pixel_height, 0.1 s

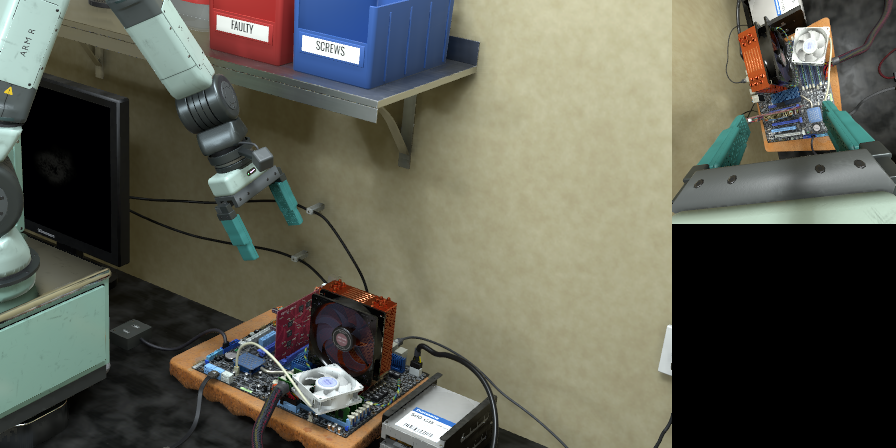R -53 680 1565, 46 89 -4, -60 28 -75, 94. Camera 961, 3 39 92, 100 -7 0

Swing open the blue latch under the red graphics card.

R270235276498482498500
